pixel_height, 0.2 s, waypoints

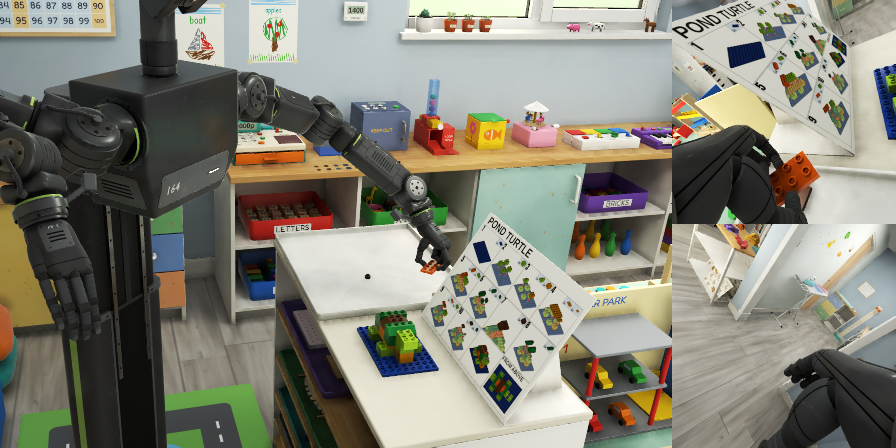R -305 489 811, -1 100 0, 63 0 -77, 81, tips 13 -10 103, 18 89 104, 3 90 105, -11 90 102, -24 88 86. L 280 824 1639, -7 99 -14, -84 1 54, 17, tips 15 -19 91, 14 -58 92, 5 -38 53, -8 -36 47, -18 -35 43. Base. Camera 910, 2 40 92, 100 -5 0

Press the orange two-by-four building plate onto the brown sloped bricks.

R075310421t500500500 L419267087500498500485t500489495i502513494m500500500r500501500l501501501 B500500500
